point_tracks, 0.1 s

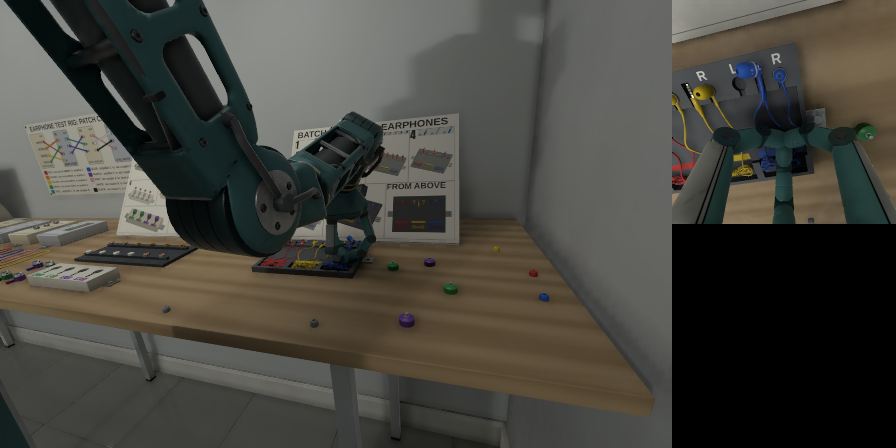R 21 71 598, 10 95 30, 50 21 -84, 0, tips 0 -6 139, 6 4 139, -7 4 139. Base. Camera 255, -10 -95 -30
0: (340.2, 200.0, 0.562)
1: (343.1, 256.9, 0.606)
2: (348.4, 260.1, 0.590)
3: (0.000, -0.006, 0.139)
4: (0.006, 0.004, 0.139)
5: (-0.007, 0.004, 0.139)
base: (0.000, 0.000, 0.000)

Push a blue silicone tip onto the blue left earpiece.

0: (340.1, 199.0, 0.562)
1: (342.9, 256.0, 0.606)
2: (348.4, 259.2, 0.589)
3: (0.000, -0.003, 0.135)
4: (0.002, 0.002, 0.134)
5: (-0.003, 0.002, 0.134)
